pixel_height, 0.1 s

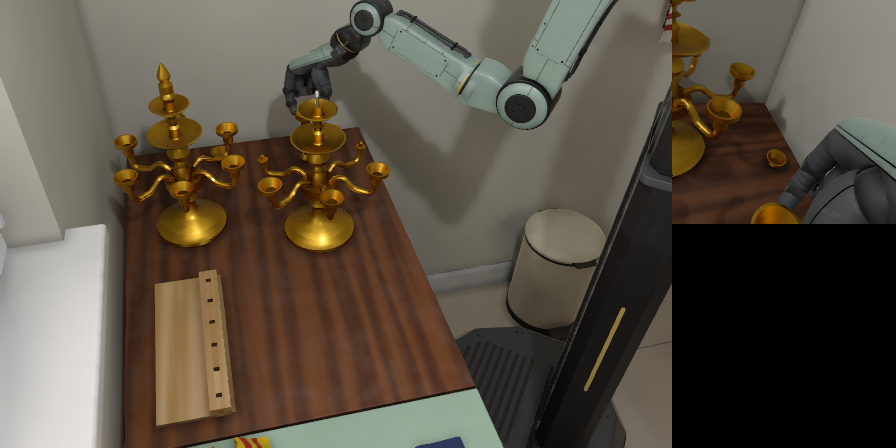R -64 786 1221, -10 98 -20, -85 2 53, 26, tips 19 24 149, 20 84 150, 8 54 76, -13 52 68. Base. Camera 1009, 0 68 74, 100 0 0

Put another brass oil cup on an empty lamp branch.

R305113222499498500484t501508499i501492499m500500500r500500500 B500500500
